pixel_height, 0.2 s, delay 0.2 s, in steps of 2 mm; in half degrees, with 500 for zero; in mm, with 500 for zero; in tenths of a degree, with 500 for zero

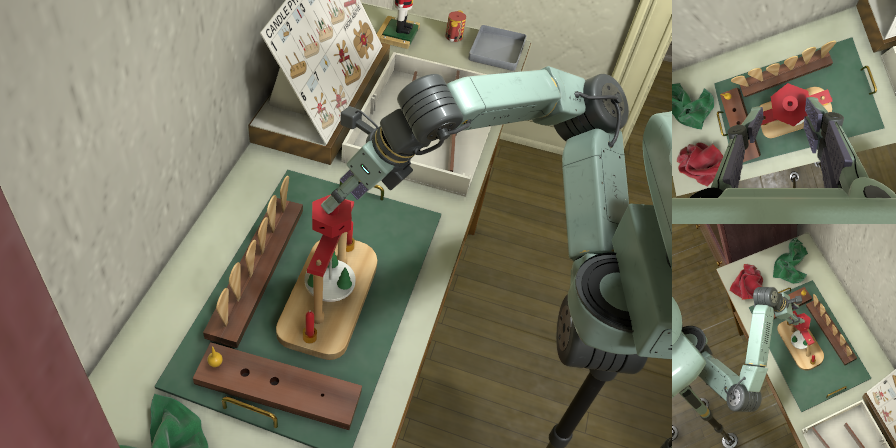R 33 818 793, -43 88 20, 60 11 80, 53. Base. Camera 1910, 2 75 66, 100 -3 0

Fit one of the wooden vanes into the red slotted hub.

R327191552477525493466 B500500500
